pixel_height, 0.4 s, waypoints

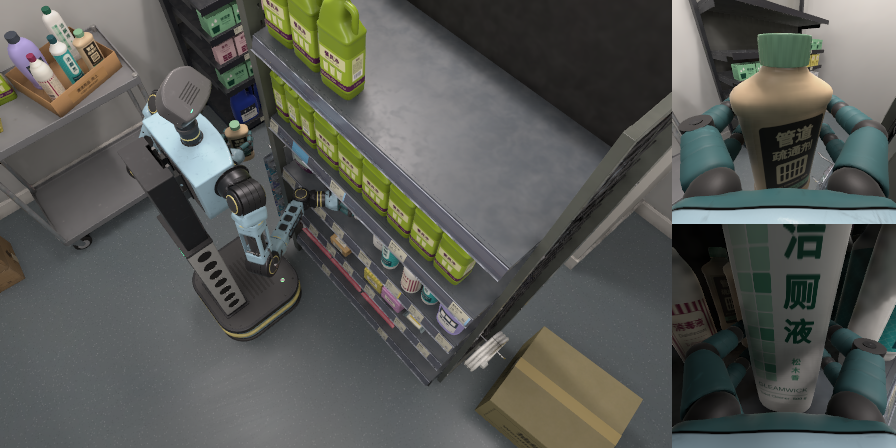R 46 1555 945, 100 1 -1, -1 0 -100, 65, tips 18 -39 131, 19 41 131, -19 42 131, -19 -40 131. L -427 1519 1220, 11 0 99, 99 0 -11, 79, tips 19 48 131, 19 -47 131, -19 -47 131, -19 47 131. Base. Camera 1655, -3 88 48, 100 3 0

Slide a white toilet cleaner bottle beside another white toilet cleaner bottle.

R343181102501446500485t500524495i500461490m500462491r500538490 L237135136500500500485t500473497i500539494m499539495r499463494 B500500500
